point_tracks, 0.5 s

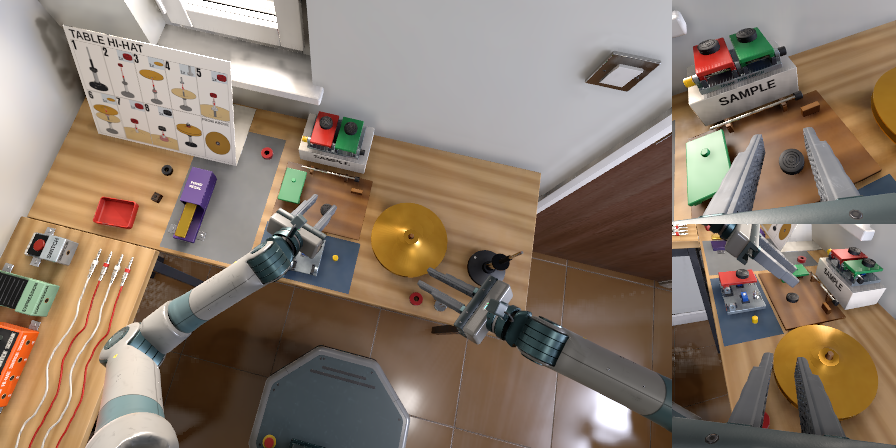R 210 126 899, -62 -32 71, 64 -73 22, 26. L -34 -48 1025, 41 -49 77, 85 50 -13, 46. Base. Camera 1051, 1 -28 -96
0: (473.8, 303.6, 0.814)
1: (421.7, 286.6, 0.894)
2: (433.7, 271.0, 0.905)
10: (299.6, 227.6, 0.933)
11: (332.7, 210.6, 1.020)
12: (311.0, 197.9, 1.029)
base: (0.000, 0.000, 0.000)

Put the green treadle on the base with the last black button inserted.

0: (473.7, 303.8, 0.813)
1: (421.6, 286.7, 0.894)
2: (433.6, 271.2, 0.904)
10: (304.2, 227.6, 0.954)
11: (336.1, 210.8, 1.042)
12: (314.7, 198.5, 1.051)
